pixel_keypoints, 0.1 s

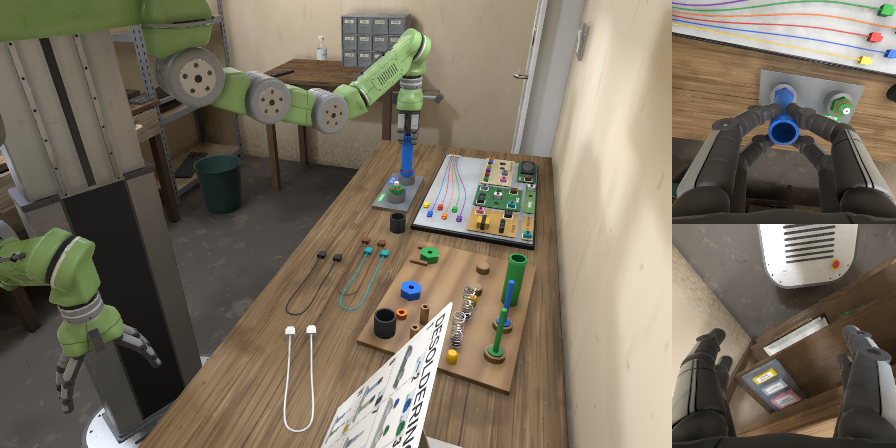R -397 268 807, 3 86 51, 78 -34 53, 126, tips 18 -74 147, 18 74 147, -18 74 147, -18 -74 147. L 209 -246 1331, 3 86 51, -24 50 -83, 3, tips 19 9 145, 18 -10 145, -18 -9 144, -18 9 145. Base. Camera 1427, -3 -86 -51

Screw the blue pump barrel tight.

R255649500 L573311500569373504572371497t499487494i500521490m500519491r500480490 B500500500
